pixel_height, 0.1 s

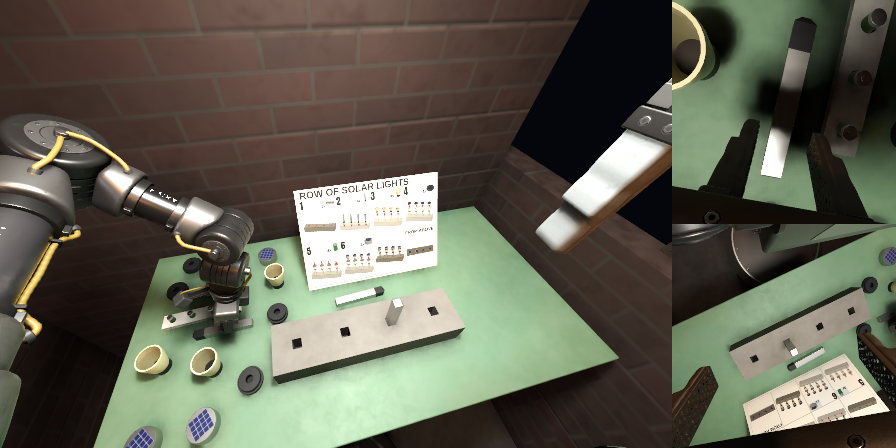R 208 128 111, -21 98 -8, -98 -21 -4, 110. L -269 597 261, -25 97 -7, -25 0 97, 39. Base. Camera 661, 0 71 70, 100 0 0

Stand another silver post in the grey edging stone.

R631239532 L228322037501500500500
